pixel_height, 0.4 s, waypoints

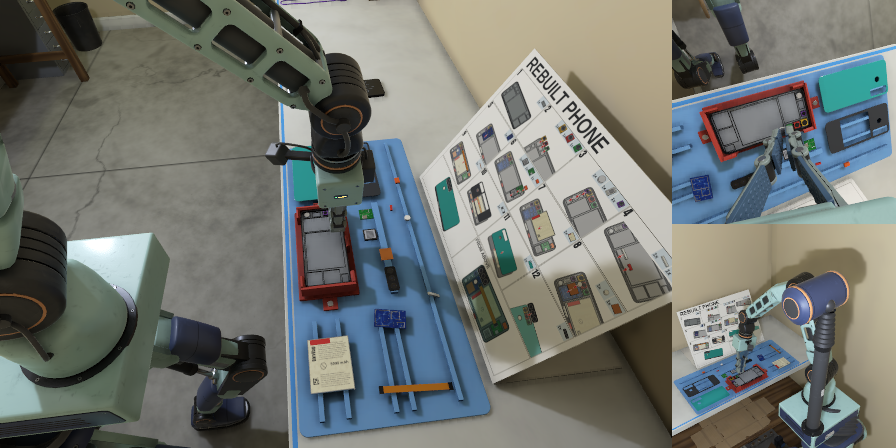R -14 516 430, -3 98 21, -11 -21 97, 7. Camera 578, -2 78 63, 100 3 0

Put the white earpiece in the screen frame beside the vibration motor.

R318204050504500500498
